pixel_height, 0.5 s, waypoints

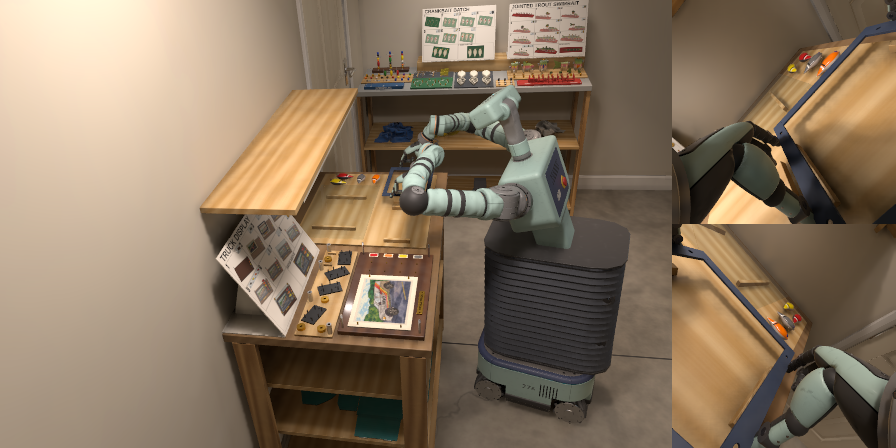R 206 1037 2059, -2 100 1, -97 -2 22, 59, tips 12 -11 102, 12 83 105, 5 37 62. L 152 1036 1825, -2 100 0, 97 2 -22, 61, tips 10 11 103, 12 -89 104, 5 -36 62. Base. Camera 1085, -5 53 85, 100 10 0

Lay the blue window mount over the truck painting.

R411158086500500500484t508504500i505491502m500500500 L404186087500500500498t510500501i504500501m500499499 B500499500
